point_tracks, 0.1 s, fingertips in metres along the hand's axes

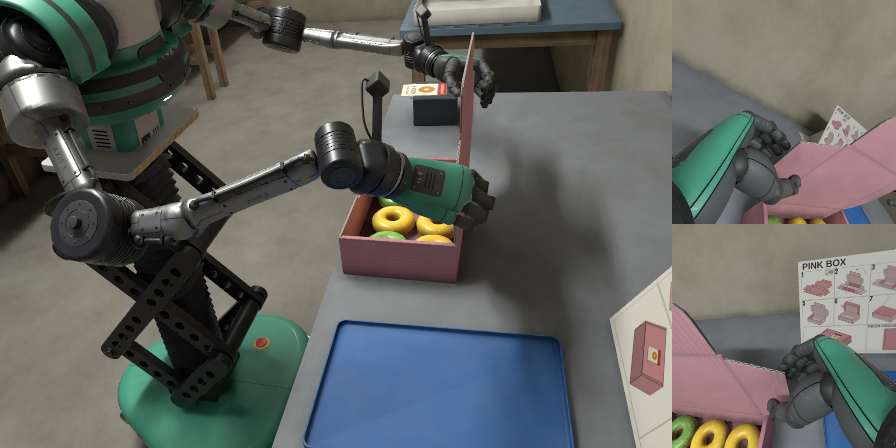R 170 -40 802, 36 20 91, 91 15 -39, 35, tips 15 21 124, 21 71 126, 4 71 125, -12 72 121, -28 77 110. L 264 -260 1112, -7 72 -69, -99 4 14, 35, tips 15 -21 124, 21 -71 125, 4 -71 126, -13 -72 122, -27 -76 109. Base. Camera 1442, -10 -82 -56
0: (439.8, 170.4, 0.692)
1: (437.1, 192.2, 0.813)
2: (475.6, 197.3, 0.791)
3 thumb: (0.015, 0.021, 0.124)
4 index: (0.021, 0.071, 0.126)
5 middle: (0.004, 0.071, 0.125)
6 ring: (-0.012, 0.072, 0.121)
7 little: (-0.028, 0.077, 0.110)
10: (465.0, 57.6, 1.194)
11: (456.0, 90.8, 1.116)
12: (484.8, 88.9, 1.108)
13 thumb: (0.015, -0.021, 0.124)
14 index: (0.021, -0.071, 0.125)
15 middle: (0.004, -0.071, 0.126)
16 ring: (-0.013, -0.072, 0.122)
17 little: (-0.027, -0.076, 0.109)
base: (0.000, 0.000, 0.000)

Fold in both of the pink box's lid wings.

0: (439.5, 171.5, 0.696)
1: (439.2, 193.4, 0.814)
2: (472.7, 197.9, 0.796)
3 thumb: (0.015, 0.024, 0.124)
4 index: (0.021, 0.066, 0.125)
5 middle: (0.004, 0.066, 0.125)
6 ring: (-0.012, 0.067, 0.121)
7 little: (-0.028, 0.074, 0.110)
10: (464.5, 57.9, 1.192)
11: (457.6, 91.0, 1.113)
12: (482.3, 89.4, 1.106)
13 thumb: (0.015, -0.025, 0.124)
14 index: (0.021, -0.066, 0.125)
15 middle: (0.004, -0.066, 0.126)
16 ring: (-0.013, -0.067, 0.122)
17 little: (-0.027, -0.072, 0.109)
